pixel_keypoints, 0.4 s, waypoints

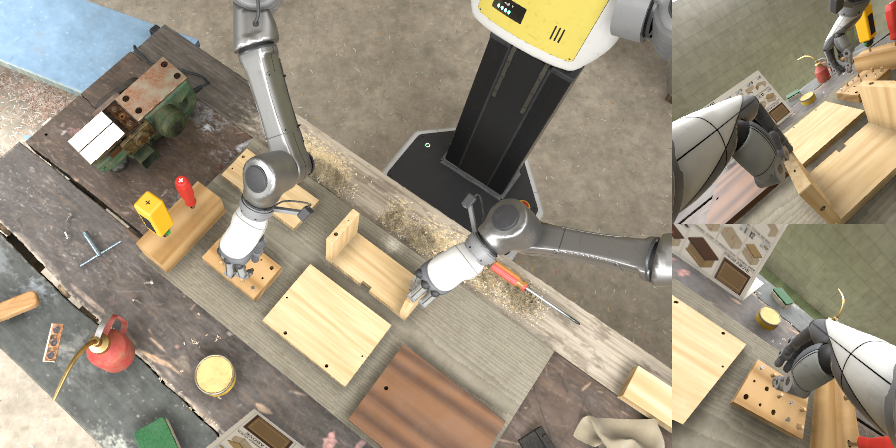R -175 80 1201, -2 39 92, -60 73 -32, 14, tips 16 35 135, 26 65 136, 7 66 136, -11 44 71. L 155 128 1158, -34 48 80, 75 -38 55, 0, tips 22 -48 87, 19 -49 134, 6 -47 80, -11 -43 72. Base. Camera 2055, 2 -40 -92

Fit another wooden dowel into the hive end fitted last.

R397530528411551526398573525t500500500i500500500m500500500r500500500 L607557501582593501575600501t500500500i500496501m500500499r500500501 B500500500
